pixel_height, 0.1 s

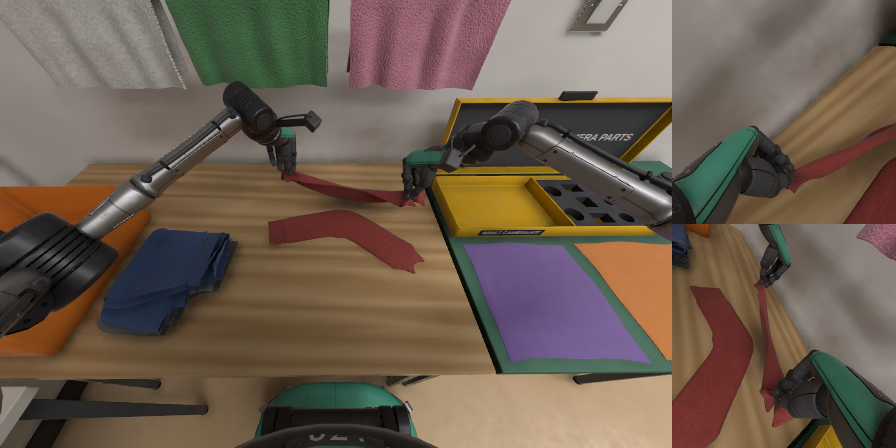R 176 355 389, 1 100 -1, -62 1 78, 0, tips 15 43 125, 22 51 126, 4 51 125, -13 47 122, -28 49 109. L -119 355 485, -1 100 0, -10 0 -100, 0, tips 14 -39 125, 21 -52 126, 3 -51 126, -13 -47 122, -28 -49 110. Base. Head 0 41. Camera 464, 0 77 64, 100 0 0

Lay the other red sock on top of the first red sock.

R411196108499497500500t502519492i498489496m500495497r500500500l500500500 L286172108499498500500t503478491i499512495m501505498r500499499l500500500 B500500500
